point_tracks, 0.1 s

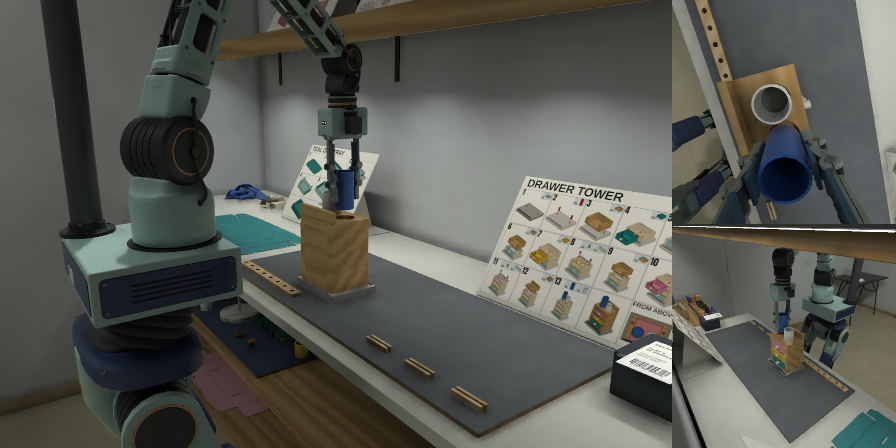R 18 -75 1202, 2 97 24, 83 -15 53, 43. Base. Camera 466, -1 -97 -24
0: (342.0, 135.7, 1.173)
1: (331.2, 191.3, 1.186)
2: (354.2, 188.1, 1.219)
base: (0.000, 0.000, 0.000)

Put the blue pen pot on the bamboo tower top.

0: (342.4, 139.7, 1.175)
1: (333.5, 194.9, 1.190)
2: (352.9, 192.0, 1.218)
